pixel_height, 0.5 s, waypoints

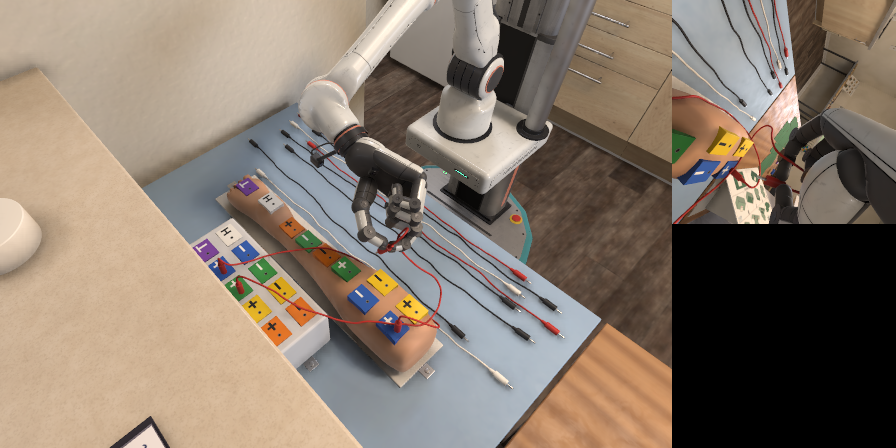R 73 638 441, -4 29 -96, 95 30 5, 0, tips 22 50 155, 31 74 157, 9 63 93, -14 60 83, -31 58 76. Base. Camera 860, -3 79 62, 100 3 0

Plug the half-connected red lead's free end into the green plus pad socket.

R348243207490540466500t504520490i499482488m500500498r500501498l500500499 B500500500
